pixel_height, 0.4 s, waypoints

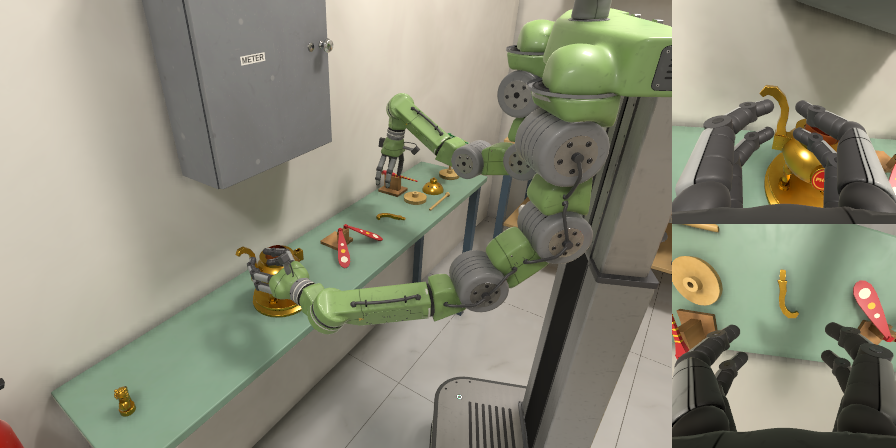R 163 625 1420, -12 99 5, -45 -1 -89, 96, tips 18 -57 147, 18 54 147, -18 54 147, -18 -54 147. L -205 602 878, -67 0 74, 73 -17 66, 23, tips 18 20 146, 18 -19 146, -18 -20 146, -18 19 146. Base. Camera 788, -2 50 87, 100 4 0

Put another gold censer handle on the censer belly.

R390197079495504488473t500511500i500483500m500483500r500517500 L261261185500500500501t500500500i500500500m500500500r500500500 B500500500
